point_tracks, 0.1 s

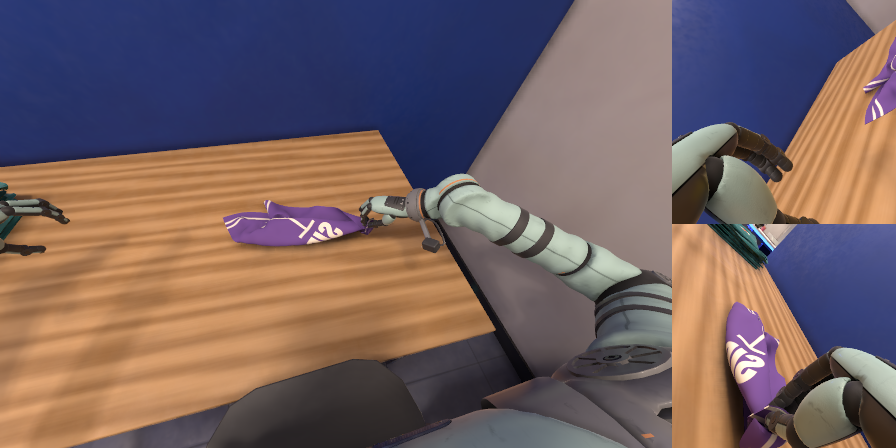R 77 0 550, -28 47 84, -85 -53 1, 0, tips 13 37 102, 16 47 104, 3 47 104. L -509 17 416, 12 29 95, -40 89 -22, 45, tips 12 -11 105, 18 -68 105, 3 -69 105. Base. Head -15 45. Camera 1339, 4 -60 -80
0: (393.4, 193.5, 0.450)
1: (371.7, 225.2, 0.550)
2: (364.5, 220.7, 0.550)
3: (0.013, 0.037, 0.102)
4: (0.016, 0.047, 0.104)
5: (0.003, 0.047, 0.104)
10: (-72.9, 209.7, 0.302)
11: (34.6, 249.6, 0.409)
12: (59.1, 216.4, 0.423)
13: (0.012, -0.011, 0.105)
14: (0.018, -0.068, 0.105)
15: (0.003, -0.069, 0.105)
base: (0.000, 0.000, 0.000)
head: (-0.262, 0.786)

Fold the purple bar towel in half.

0: (398.8, 199.4, 0.460)
1: (377.5, 230.0, 0.560)
2: (370.3, 225.7, 0.560)
3: (0.015, 0.053, 0.094)
4: (0.016, 0.034, 0.099)
5: (0.004, 0.041, 0.101)
10: (-72.9, 209.7, 0.302)
11: (34.5, 249.7, 0.409)
12: (59.2, 216.3, 0.423)
13: (0.012, -0.010, 0.105)
15: (0.003, -0.068, 0.105)
head: (-0.260, 0.785)
